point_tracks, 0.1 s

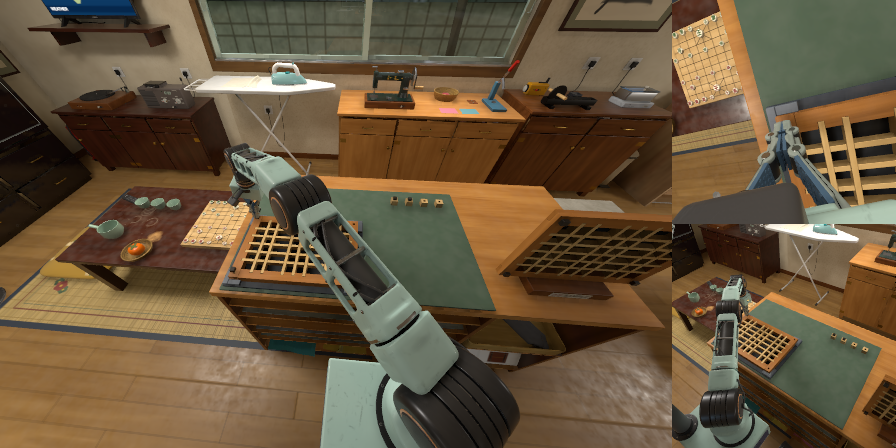R -314 -43 879, -14 53 84, 99 14 7, 0. Base. Head 5 48. Camera 695, 0 -67 -74
0: (249.3, 192.2, 0.779)
1: (252.3, 211.6, 0.878)
2: (257.5, 212.3, 0.880)
base: (0.000, 0.000, 0.000)
head: (0.087, 0.833)

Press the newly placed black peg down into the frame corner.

0: (249.8, 193.8, 0.784)
1: (252.8, 212.9, 0.884)
2: (258.0, 213.6, 0.885)
head: (0.088, 0.833)
